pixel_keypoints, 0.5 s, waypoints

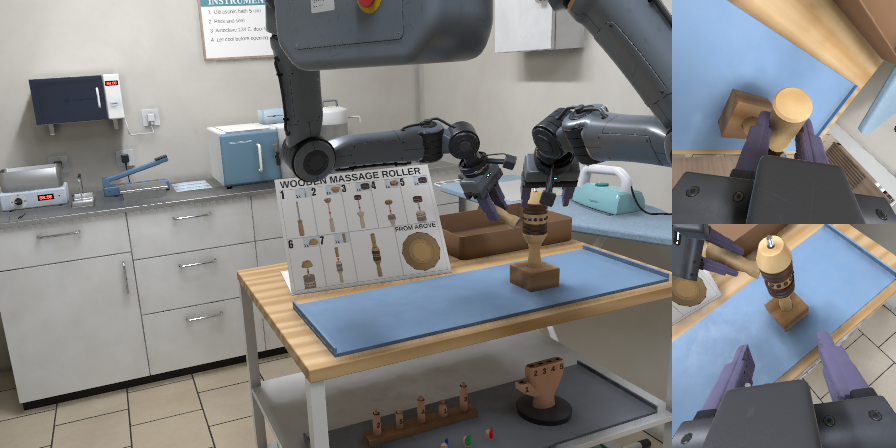R 423 -53 1248, 17 51 85, 98 -1 -19, 68. L 387 -32 1479, 49 75 43, 61 -65 44, 29. Base. Camera 536, -6 -97 -25

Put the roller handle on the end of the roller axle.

R714408500684461500729459500 L645377434673423440657434464 B500500500
